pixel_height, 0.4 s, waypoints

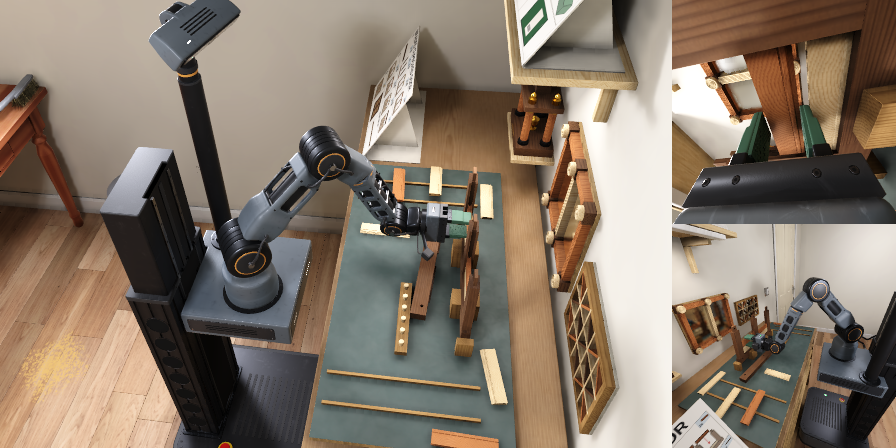R 303 1175 1125, 99 0 -15, 0 100 0, 39. Base. Camera 1322, -2 72 70, 100 3 0

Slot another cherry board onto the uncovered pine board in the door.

R455222165501500502500 B500500500
